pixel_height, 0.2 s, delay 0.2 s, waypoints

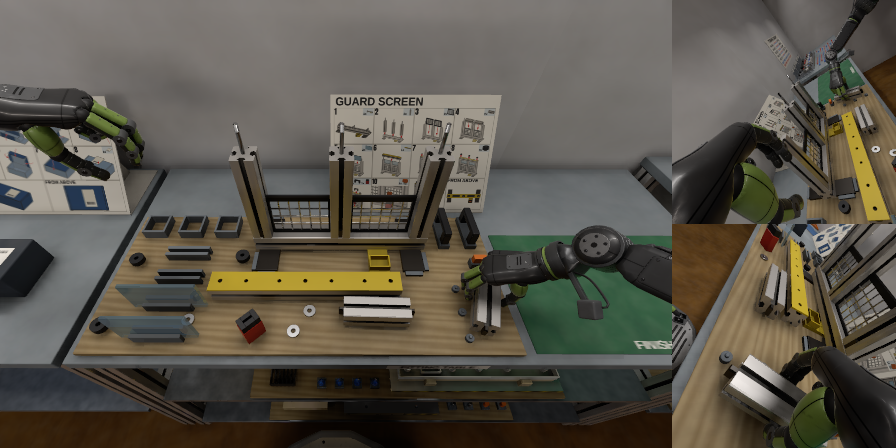R 314 584 309, 0 100 0, -94 0 33, 51, tips 15 14 124, 24 80 125, 6 80 125, -10 40 66, -21 39 59. L -320 281 364, 32 94 11, -89 34 -32, 40, tips 15 -19 124, 24 -74 125, 7 -75 125, -10 -40 66, -21 -39 60. Base. Head 0 49. Camera 626, 0 75 66, 100 0 0

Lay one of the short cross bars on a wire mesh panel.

R486296042500500500475t501519497i500491499m500491498r500500497l501500497 L116163345500500500499t500500500i500500500m500500500r500500499l499500499 B501500500
